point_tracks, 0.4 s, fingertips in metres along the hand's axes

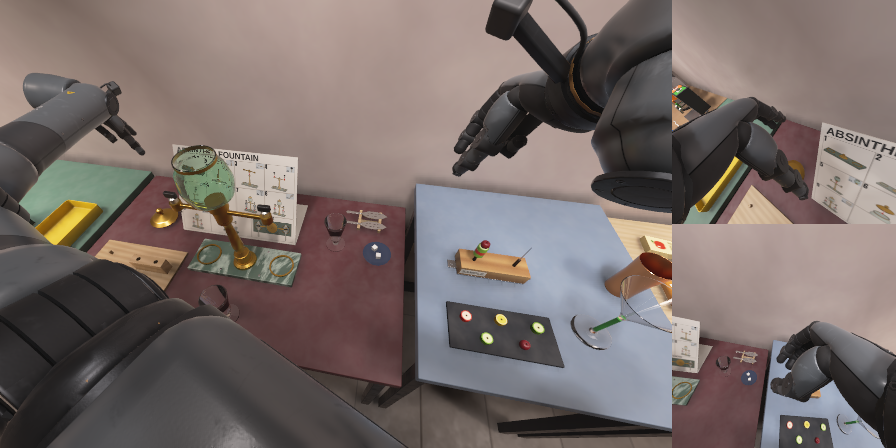R 168 -88 345, -29 49 82, 45 -69 57, 24, tips 17 26 124, 25 67 125, 6 67 125, -13 41 67. L -564 -229 749, 23 49 84, 66 56 -50, 96, tips 17 11 123, 29 -105 124, 6 -105 124, -13 -40 66. Camera 781, 0 -63 -78
0: (555.0, 63.3, 0.247)
1: (462.4, 164.6, 0.333)
2: (468.4, 145.9, 0.358)
3 thumb: (0.017, 0.026, 0.124)
4 index: (0.025, 0.067, 0.125)
5 middle: (0.006, 0.067, 0.125)
6 ring: (-0.013, 0.041, 0.067)
10: (89.6, 103.9, 0.648)
11: (138.9, 149.6, 0.720)
12: (127.0, 132.8, 0.778)
13 thumb: (0.017, 0.011, 0.123)
14 index: (0.029, -0.105, 0.124)
15 middle: (0.006, -0.105, 0.124)
16 ring: (-0.013, -0.040, 0.066)

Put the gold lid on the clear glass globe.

0: (555.3, 63.2, 0.247)
1: (462.6, 164.5, 0.333)
2: (468.6, 145.9, 0.358)
4 index: (0.025, 0.067, 0.124)
5 middle: (0.006, 0.068, 0.125)
6 ring: (-0.013, 0.041, 0.066)
10: (48.2, 119.1, 0.627)
11: (112.7, 155.2, 0.720)
12: (88.3, 142.3, 0.757)
13 thumb: (0.017, 0.012, 0.122)
14 index: (0.028, -0.104, 0.124)
16 ring: (-0.013, -0.040, 0.067)
